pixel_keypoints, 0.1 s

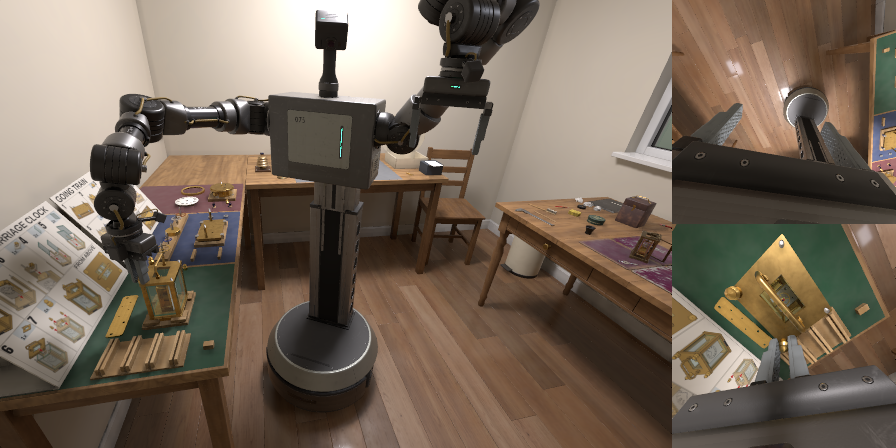R -484 133 776, -3 89 45, 97 15 -21, 13. L 215 -159 625, -5 89 46, -95 -18 25, 110. Base. Camera 647, 5 -89 -46

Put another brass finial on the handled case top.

R292515499300572512308584487 L619281500 B500500500
